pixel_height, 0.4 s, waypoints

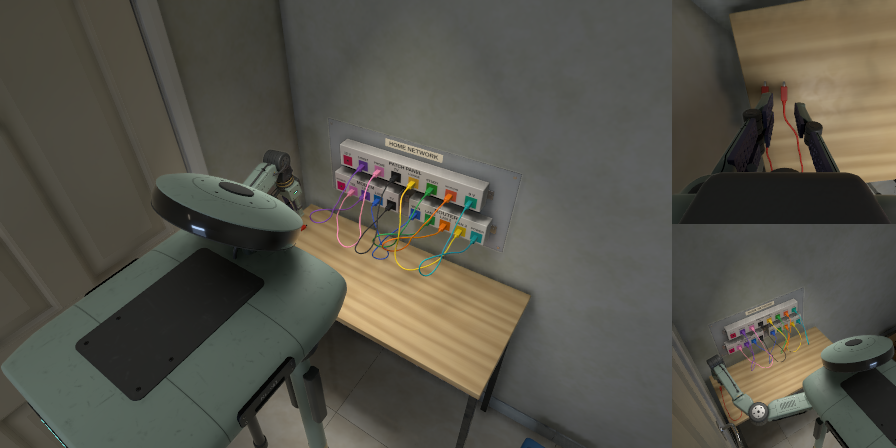R -207 1021 1285, 15 98 15, 71 0 -70, 27. Base. Camera 1123, -4 65 76, 100 6 0

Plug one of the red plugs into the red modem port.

R298225024502499498496
